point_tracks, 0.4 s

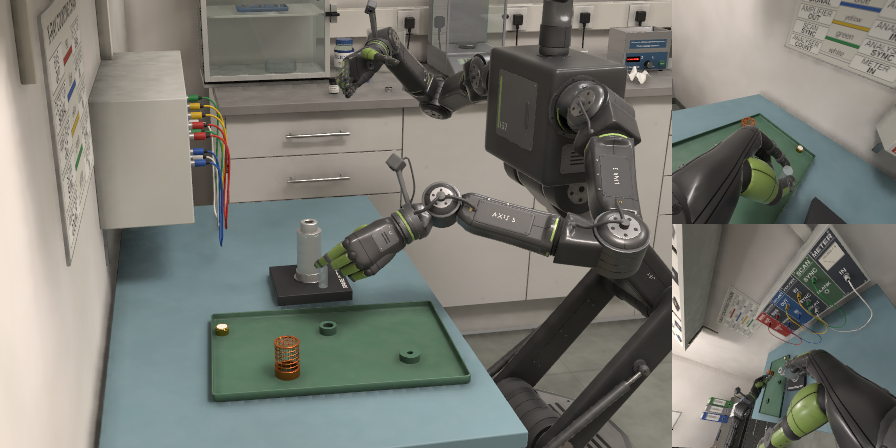R 74 -336 1929, 30 40 -87, -92 36 -16, 96, tips 15 -12 123, 21 106 124, 4 106 125, -13 107 122, -28 104 102. L -19 63 1514, -73 39 56, 47 -31 83, 3, tips 15 -34 124, 16 -60 125, 6 -44 67, -10 -40 59, -21 -40 54. Base. Camera 1519, 0 -93 -36
0: (351.3, 57.4, 2.033)
1: (392.8, 61.5, 1.938)
2: (344.5, 78.8, 1.920)
3: (0.015, -0.012, 0.123)
4: (0.021, 0.106, 0.124)
5: (0.004, 0.106, 0.125)
6: (-0.013, 0.107, 0.122)
7: (-0.028, 0.104, 0.102)
10: (376.8, 232.8, 1.448)
11: (327.2, 257.6, 1.524)
12: (320.9, 262.1, 1.505)
13: (0.015, -0.034, 0.124)
14: (0.016, -0.060, 0.125)
15: (0.006, -0.044, 0.067)
16: (-0.010, -0.040, 0.059)
17: (-0.021, -0.040, 0.054)
base: (0.000, 0.000, 0.000)

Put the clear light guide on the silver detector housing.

0: (351.2, 57.4, 2.033)
1: (392.6, 61.6, 1.938)
2: (344.3, 78.8, 1.920)
10: (366.4, 183.4, 1.493)
11: (318.5, 210.1, 1.568)
12: (313.0, 213.4, 1.552)
13: (0.017, -0.047, 0.120)
14: (0.018, -0.047, 0.121)
15: (0.006, -0.044, 0.063)
16: (-0.010, -0.041, 0.057)
17: (-0.021, -0.041, 0.052)
